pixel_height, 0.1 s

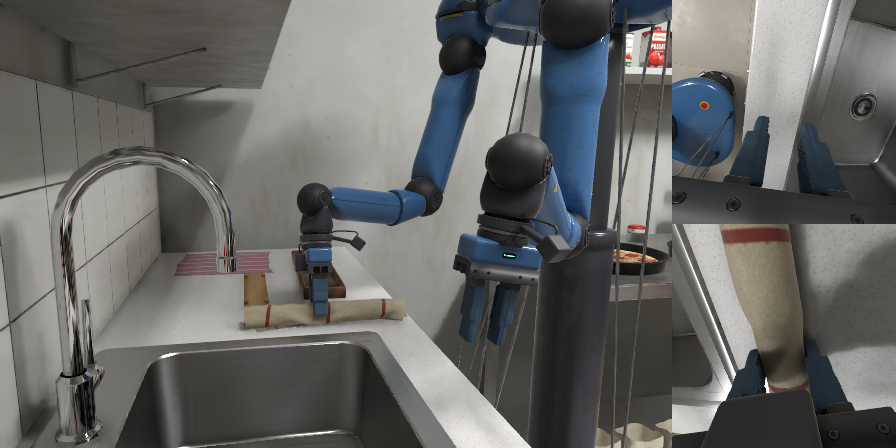R -35 343 983, 4 97 -25, -16 26 95, 40. L 191 249 624, -17 98 -5, -97 -18 -17, 30. Base. Camera 370, 0 17 99, 100 0 0

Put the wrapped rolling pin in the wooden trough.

R318307030501500500485 L481331122 B500500500
